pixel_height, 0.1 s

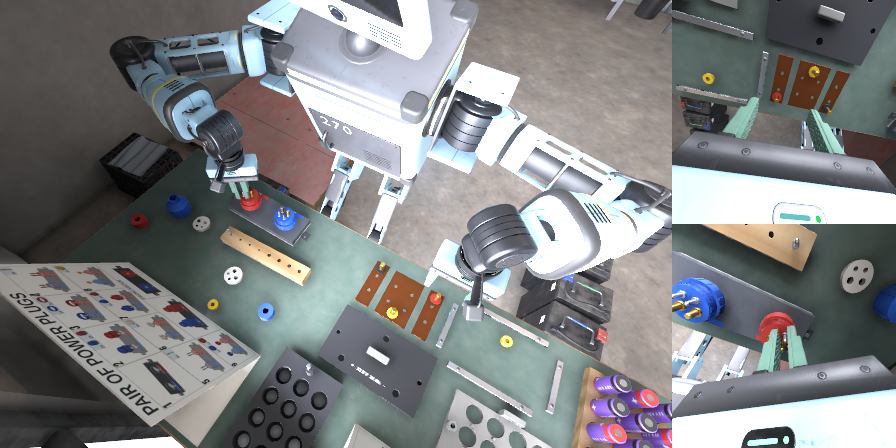R -226 675 516, 0 100 0, -99 0 -10, 11. L 236 580 219, -1 100 1, -86 -1 51, 68. Base. Camera 754, 3 85 53, 100 -3 0

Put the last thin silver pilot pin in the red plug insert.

R236192105500500500503 L448289174 B500500500
